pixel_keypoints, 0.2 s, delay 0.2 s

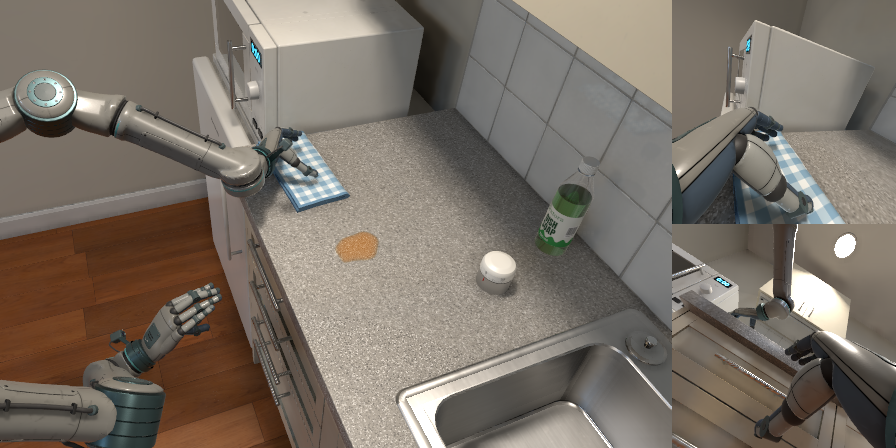R -256 169 1114, 79 -18 59, 26 -77 -58, 93, tips 15 -10 122, 21 103 119, 4 105 122, -12 105 119, -28 102 98. L -69 -154 1215, 68 17 71, 34 79 -52, 93, tips 15 10 122, 21 -103 119, 4 -105 123, -13 -106 119, -28 -102 98. Camera 944, 7 -71 -70

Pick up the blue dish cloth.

R312651500t500500500i500500500r500500500 L425382513
